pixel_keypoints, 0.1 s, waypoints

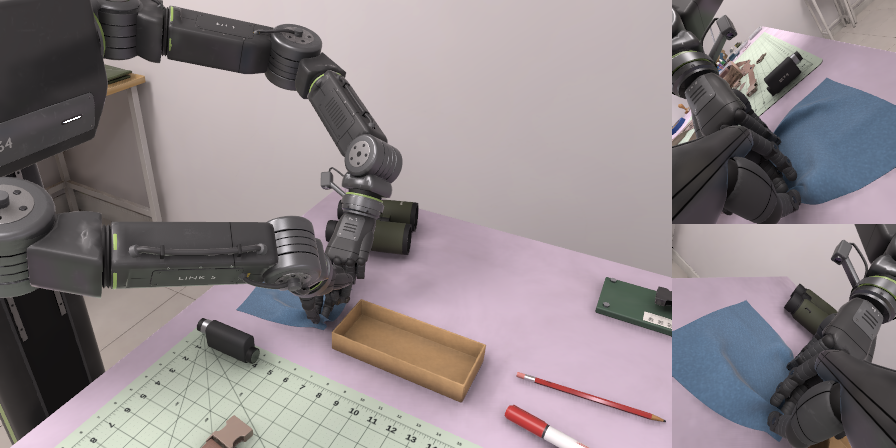R -26 133 834, 1 85 53, 41 -49 77, 2, tips 14 33 103, 19 49 105, 5 45 103, -8 34 50, -18 33 45. L 7 96 896, 0 86 52, 41 -47 78, 5, tips 13 -31 103, 20 -51 104, 5 -46 103, -8 -34 50, -18 -33 45. Base. Camera 560, 0 -85 -52

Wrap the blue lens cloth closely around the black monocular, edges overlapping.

R482532506481638507485628503t500503500i500499500m500503501r500501499l500501500 L502495496504587495500597500t500497500i500502500m500497501r500500500l500499499 B500500500
